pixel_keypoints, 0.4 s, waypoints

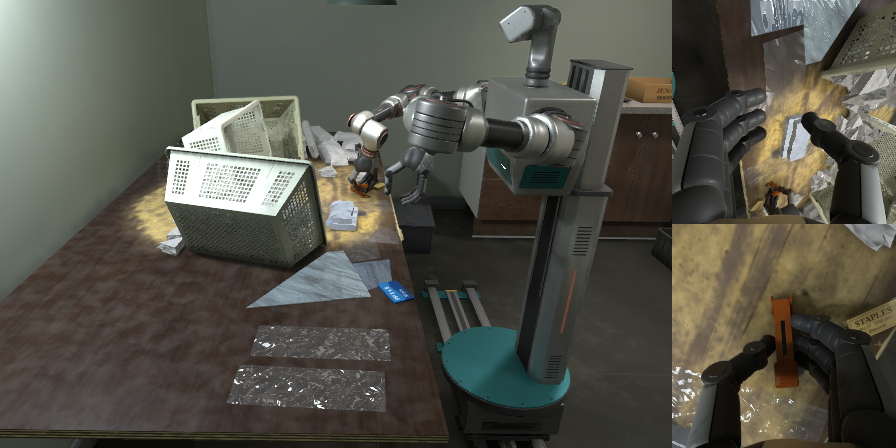R 89 -142 1901, -19 71 68, 88 -19 44, 13, tips 0 -16 145, 23 16 146, 0 15 147, -23 16 146. L 171 -83 1432, -48 80 37, -88 -44 -19, 36, tips 0 27 144, 23 -26 147, 0 -26 147, -23 -26 147. Base. Camera 1429, 1 -91 -41

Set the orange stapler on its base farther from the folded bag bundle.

R530404500521443501526441498t500508497i500496499m500496499r500496499 L583400500550447499569462501t500500500i500500500m500500500r500500500
